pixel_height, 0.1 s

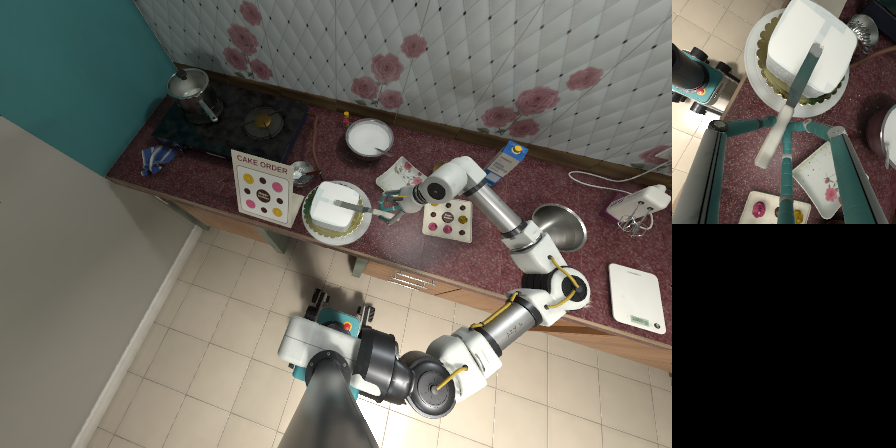R 162 796 354, -35 92 15, 34 -3 94, 11, tips 0 -19 199, 3 8 198, -3 8 198. Base. Camera 959, -1 93 36, 100 1 0

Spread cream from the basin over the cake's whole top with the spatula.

R366219164499499500562t500548477i453467464m547467464
